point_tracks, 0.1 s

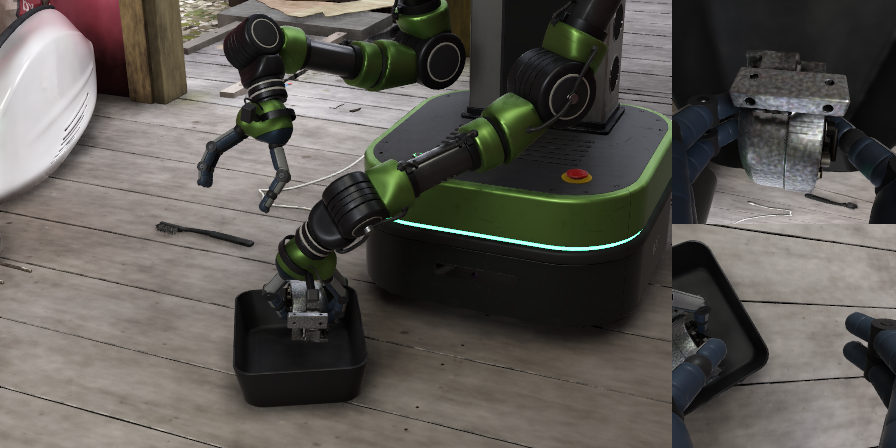R -155 -53 1737, -39 92 -1, -90 -38 23, 88, tips 0 -53 145, 12 52 147, -12 52 146. L -45 135 1741, 0 72 70, -100 3 -4, 57, tips 0 36 144, 12 -36 147, -12 -38 147. Camera 939, -3 -91 -42
0: (265.8, 118.4, 1.739)
1: (266.0, 202.1, 1.725)
2: (205.4, 176.1, 1.750)
3: (0.000, -0.053, 0.145)
4: (0.012, 0.052, 0.147)
5: (-0.012, 0.052, 0.146)
10: (305.2, 256.2, 1.657)
11: (281.8, 310.5, 1.740)
12: (330.7, 308.9, 1.742)
13: (0.000, 0.036, 0.144)
14: (0.012, -0.036, 0.147)
15: (-0.012, -0.038, 0.147)

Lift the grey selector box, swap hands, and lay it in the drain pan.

0: (251.1, 112.9, 1.764)
1: (245.1, 195.3, 1.753)
2: (190.7, 166.4, 1.788)
5: (-0.012, 0.053, 0.147)
10: (306.0, 274.0, 1.670)
11: (287.3, 326.9, 1.752)
12: (326.6, 325.6, 1.755)
13: (0.000, 0.014, 0.139)
14: (0.012, -0.013, 0.142)
15: (-0.012, -0.017, 0.143)
